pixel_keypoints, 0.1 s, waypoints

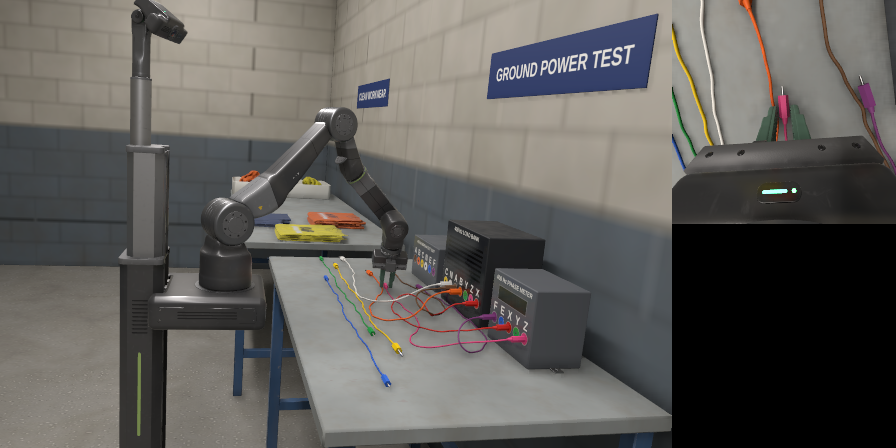R 169 200 1894, -8 86 50, 100 7 4, 19. Base. Camera 1370, 7 -98 -17

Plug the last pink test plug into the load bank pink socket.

R553542500546586500551587500 B500500500
